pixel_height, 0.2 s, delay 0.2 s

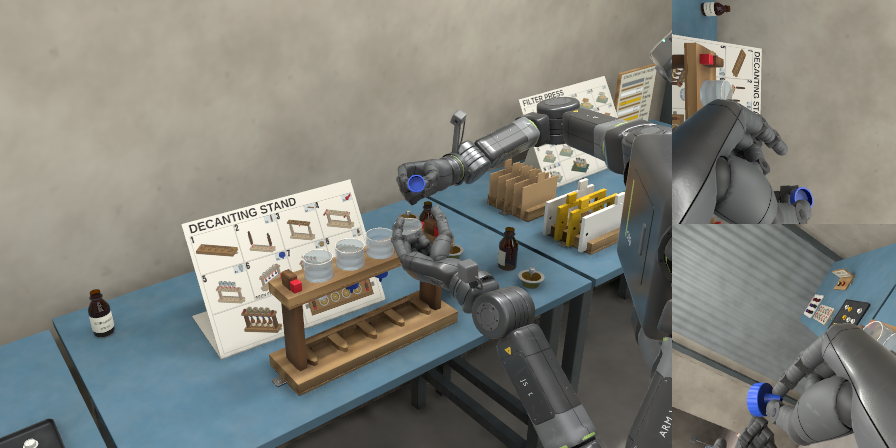R 126 511 1149, -13 -12 -98, -99 6 12, 0, tips 15 38 123, 16 56 125, 7 45 63, -10 42 56, -22 42 51. L 116 513 1016, -3 -49 87, 91 -37 -18, 30, tips 15 -16 124, 15 -78 126, 7 -44 74, -10 -40 66, -22 -39 59. Base. Camera 910, -2 45 89, 100 4 0

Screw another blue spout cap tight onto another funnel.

R417192399483505490500t501509497i502491496m500500500r499499501l501500500 L417218397t500500500i501500500m500500500r500500500l500499500 B500500500
